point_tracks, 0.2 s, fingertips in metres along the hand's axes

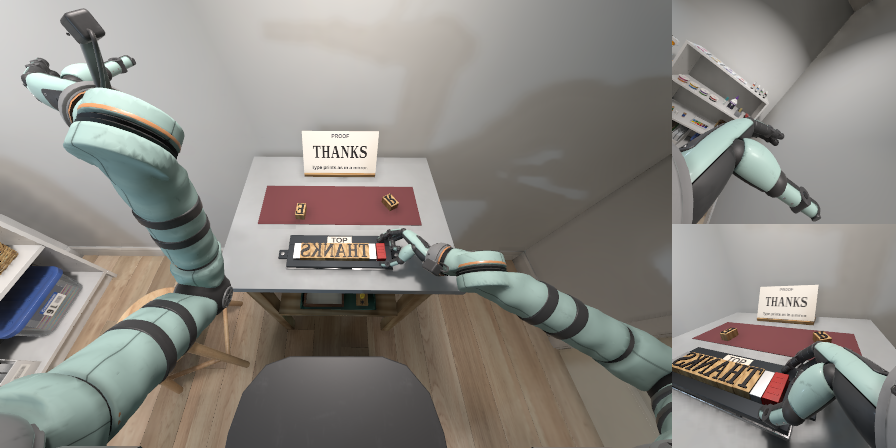R 109 64 528, -74 37 56, 1 -83 56, 33, tips 13 8 104, 13 71 105, 6 37 62. L -334 -212 299, -21 -80 57, 98 -18 12, 81, tips 13 10 103, 18 -89 104, 3 -89 105. Base. Head 0 45. Camera 500, 0 -56 -83
0: (431.3, 232.2, 0.461)
1: (382.6, 260.3, 0.513)
2: (380.2, 240.1, 0.543)
3 thumb: (0.013, 0.008, 0.104)
4 index: (0.013, 0.071, 0.105)
5 middle: (0.006, 0.037, 0.062)
10: (36.5, 110.4, 0.231)
11: (126.4, 61.2, 0.305)
12: (42.8, 68.1, 0.293)
13 thumb: (0.013, 0.010, 0.103)
14 index: (0.018, -0.089, 0.104)
15 middle: (0.003, -0.089, 0.105)
base: (0.000, 0.000, 0.000)
head: (0.001, 0.787)

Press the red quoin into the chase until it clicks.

0: (431.1, 232.3, 0.461)
1: (382.3, 259.0, 0.516)
2: (380.3, 241.5, 0.542)
3 thumb: (0.013, 0.014, 0.104)
4 index: (0.013, 0.065, 0.105)
10: (37.2, 110.7, 0.232)
11: (126.7, 61.5, 0.306)
12: (43.3, 68.4, 0.294)
head: (0.003, 0.787)
